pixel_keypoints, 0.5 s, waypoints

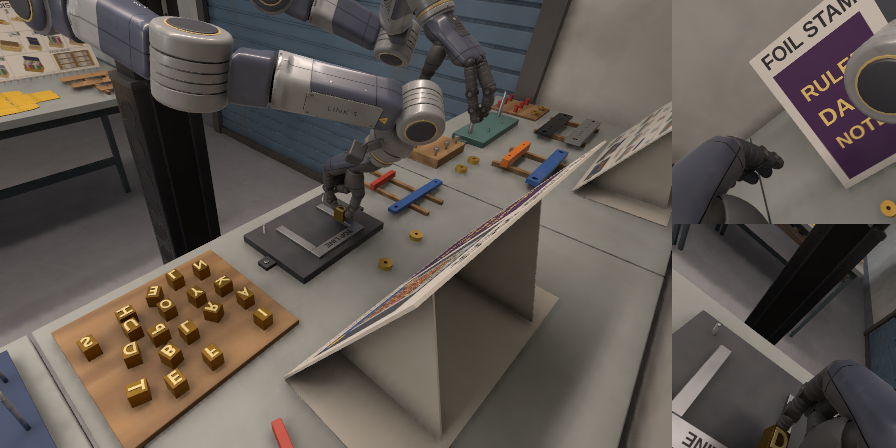R 11 -29 706, -5 81 59, -74 -43 52, 9, tips 15 30 124, 15 63 125, 7 45 63, -10 42 56, -22 42 51. L 188 -203 661, -5 81 59, -75 -42 51, 96, tips 15 12 123, 21 -106 124, 4 -106 125, -13 -107 122, -28 -104 102. Base. Camera 1305, 5 -81 -59

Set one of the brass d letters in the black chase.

R508401519507491520499485513t501507498i501494498m500500500r500500500l501499501 L624208500 B500500500
